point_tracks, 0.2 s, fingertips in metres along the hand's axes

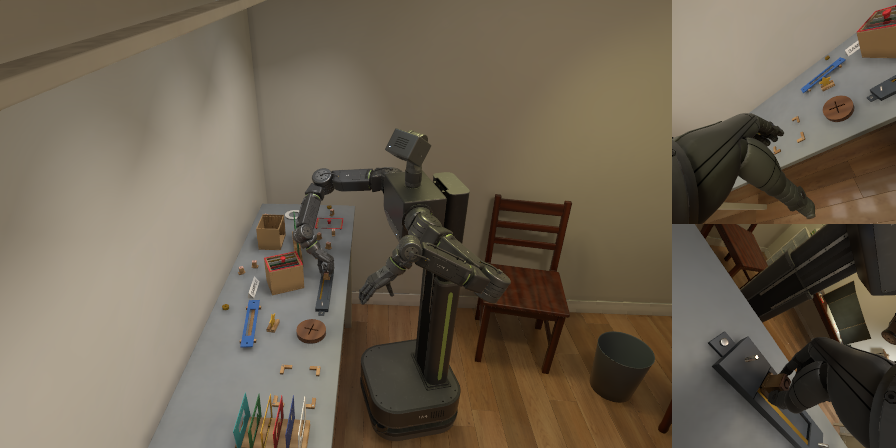R -42 214 1975, -1 98 21, 99 3 -10, 9, tips 13 24 105, 13 54 105, 6 36 61, -8 34 54, -18 33 49. L 132 231 1489, 2 86 51, 98 -11 15, 81, tips 13 10 103, 18 -89 104, 3 -90 105, -11 -90 102, -24 -88 86. Base. Camera 2079, -2 -86 -50
0: (325.3, 245.8, 1.950)
1: (321.9, 272.9, 1.977)
2: (328.6, 273.2, 1.974)
3 thumb: (0.013, 0.024, 0.105)
4 index: (0.013, 0.054, 0.105)
5 middle: (0.006, 0.036, 0.061)
6 ring: (-0.008, 0.034, 0.054)
7 little: (-0.018, 0.033, 0.049)
10: (376.9, 264.3, 1.428)
11: (391.0, 292.7, 1.496)
12: (360.6, 296.8, 1.481)
13 thumb: (0.013, 0.010, 0.103)
14 index: (0.018, -0.089, 0.104)
15 middle: (0.003, -0.090, 0.105)
16 ring: (-0.011, -0.090, 0.102)
17 little: (-0.024, -0.088, 0.086)
base: (0.000, 0.000, 0.000)

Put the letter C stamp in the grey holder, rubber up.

0: (325.6, 246.5, 1.952)
1: (322.5, 273.5, 1.978)
2: (328.4, 273.8, 1.976)
3 thumb: (0.013, 0.026, 0.105)
4 index: (0.013, 0.052, 0.105)
6 ring: (-0.008, 0.034, 0.055)
7 little: (-0.017, 0.032, 0.049)
